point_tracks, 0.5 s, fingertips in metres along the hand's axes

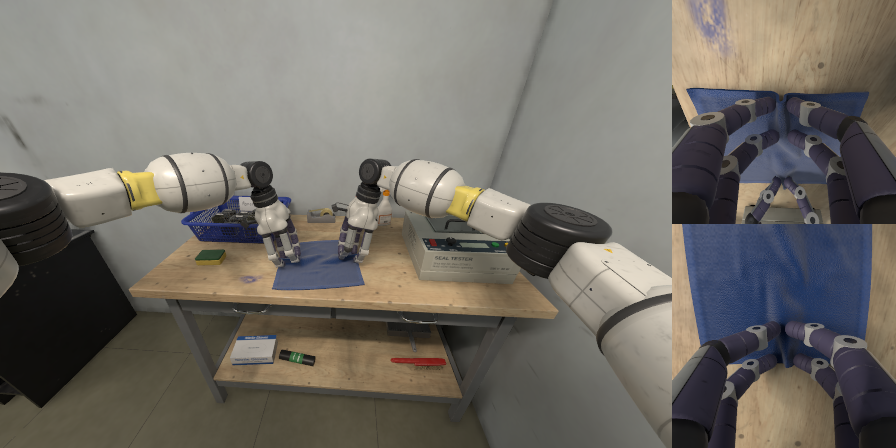R 51 117 896, -24 86 44, -7 -47 88, 6, tips 29 -17 234, 29 15 235, -29 28 234, -29 -25 234. L -183 127 879, 23 85 48, -8 -48 87, 16, tips 29 16 234, 29 -25 234, -29 -20 234, -29 19 234. Camera 559, 0 -88 -47
0: (356.3, 226.5, 0.843)
1: (348.2, 254.2, 0.884)
2: (347.4, 250.3, 0.907)
3 thumb: (0.029, -0.017, 0.234)
4 index: (0.029, 0.015, 0.235)
5 middle: (-0.029, 0.028, 0.234)
6 ring: (-0.029, -0.025, 0.234)
10: (277.7, 229.9, 0.821)
11: (288.9, 252.7, 0.894)
12: (288.0, 258.2, 0.863)
13 thumb: (0.029, 0.016, 0.234)
14 index: (0.029, -0.025, 0.234)
15 middle: (-0.029, -0.020, 0.234)
16 ring: (-0.029, 0.019, 0.234)

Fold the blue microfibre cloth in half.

0: (356.3, 226.9, 0.845)
1: (348.0, 254.0, 0.888)
2: (347.4, 251.1, 0.906)
3 thumb: (0.029, -0.008, 0.235)
4 index: (0.029, 0.005, 0.235)
5 middle: (-0.029, 0.030, 0.234)
6 ring: (-0.029, -0.027, 0.234)
10: (277.8, 230.9, 0.823)
11: (289.0, 253.9, 0.894)
12: (288.2, 258.6, 0.867)
13 thumb: (0.029, 0.008, 0.234)
14 index: (0.029, -0.027, 0.235)
15 middle: (-0.029, -0.012, 0.235)
16 ring: (-0.029, 0.011, 0.234)
